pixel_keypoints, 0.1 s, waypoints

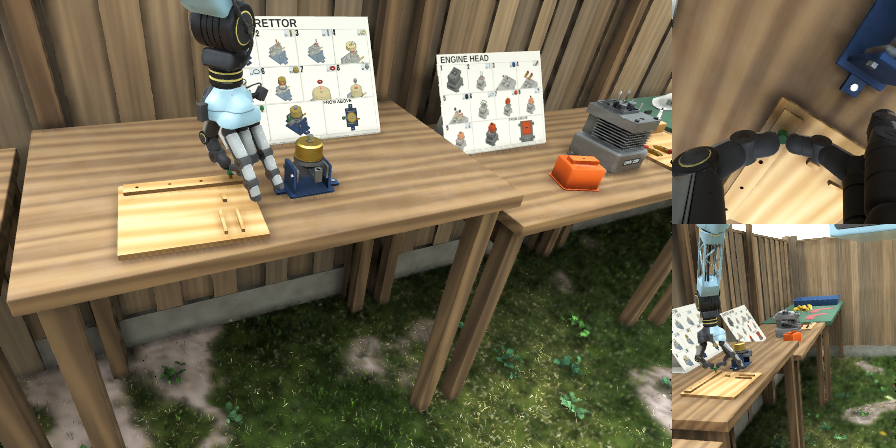R -215 -113 926, -9 81 58, 77 42 -47, 6, tips 0 -17 159, 30 106 171, 0 12 161, -30 106 171. Camera 503, 9 -81 -58

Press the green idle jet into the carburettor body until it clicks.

R396280451395369454402375456t500504498i500505496m500494496r500495502
